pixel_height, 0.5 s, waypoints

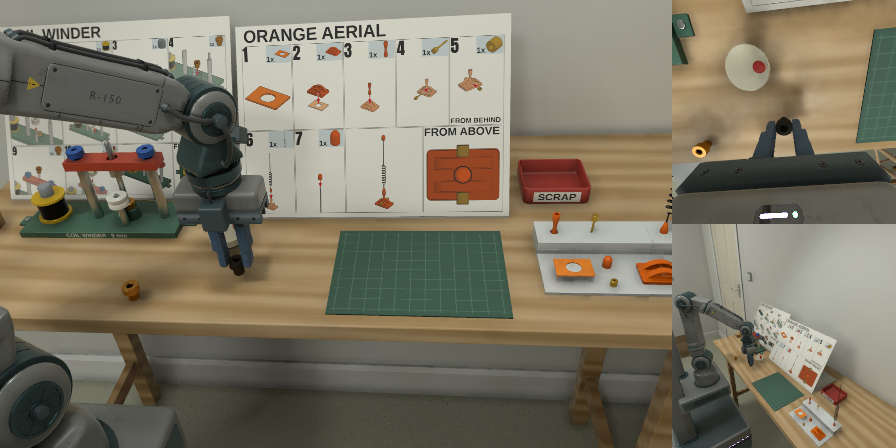R -186 528 660, 1 100 1, 99 -1 -12, 23. Camera 572, -5 59 81, 100 9 0

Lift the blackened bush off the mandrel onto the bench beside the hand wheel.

R235258040499500501490
